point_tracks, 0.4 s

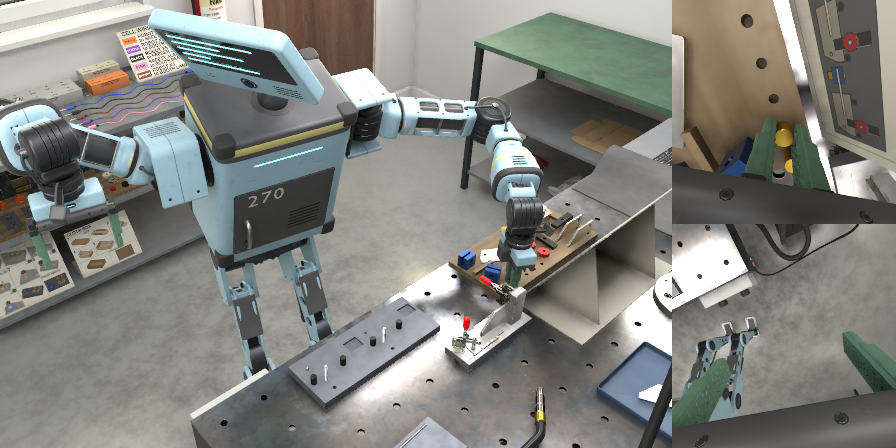R -438 45 1132, 2 80 59, -88 30 -37, 110. L 440 141 1635, 2 81 59, 17 58 -80, 16. Base. Camera 1125, -2 -80 -59
0: (63.9, 191.1, 1.060)
1: (119.9, 237.3, 1.156)
2: (43.1, 260.7, 1.107)
10: (517.8, 241.7, 1.564)
11: (513.6, 284.2, 1.621)
12: (508.0, 274.8, 1.649)
base: (0.000, 0.000, 0.000)

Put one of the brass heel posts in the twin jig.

0: (63.8, 191.1, 1.060)
1: (119.8, 237.3, 1.156)
2: (43.1, 260.7, 1.107)
10: (520.0, 225.5, 1.533)
11: (514.4, 267.4, 1.596)
12: (511.2, 262.2, 1.612)
